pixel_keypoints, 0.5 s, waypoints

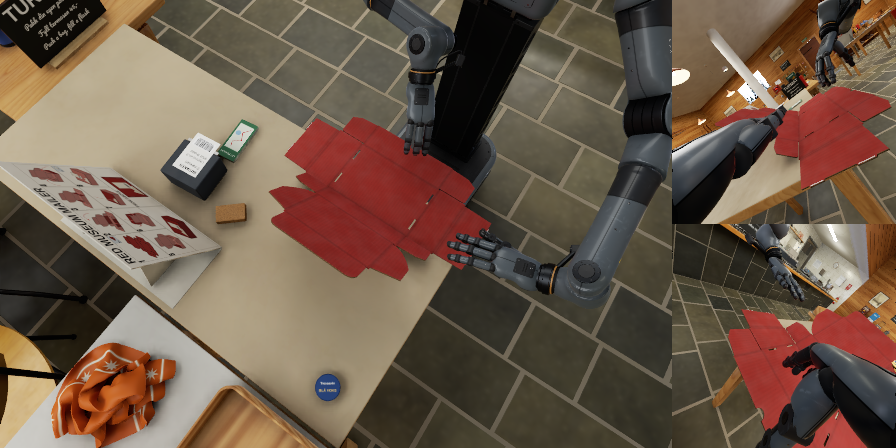R 222 -242 1089, 3 41 91, -8 91 -40, 96, tips 17 -13 122, 29 106 123, 6 107 124, -18 107 121. L 344 90 968, -35 16 92, 84 49 23, 27, tips 58 -103 74, 33 -141 99, 6 -153 102, -22 -144 97. Base. Camera 1821, -4 -35 -93

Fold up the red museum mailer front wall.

R588320501582338501581392501t500500500i500500500m500499500r500500500 L682554502651568503634552501t500500500i500497496m500500500r500499500 B501500500
